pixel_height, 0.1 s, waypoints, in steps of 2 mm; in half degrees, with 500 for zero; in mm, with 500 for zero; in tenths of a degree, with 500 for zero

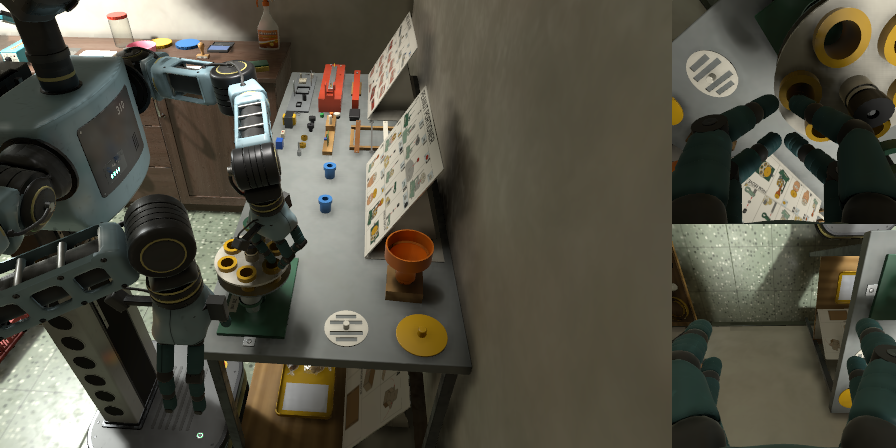R -183 535 359, 0 100 0, 7 0 100, 112, tips 19 -66 131, 19 66 131, -19 66 131, -19 -66 131. L -102 603 636, 10 98 14, -82 0 57, 7, tips 19 11 131, 19 -12 132, -19 -10 131, -19 8 131. Base. Camera 1631, 0 64 77, 100 0 0

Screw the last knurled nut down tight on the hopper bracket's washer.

R190377521500499500500t500500500i500500500m500500500r500500500 L281233529499473501510t500505500i500495500m500495500r500507500 B500499500
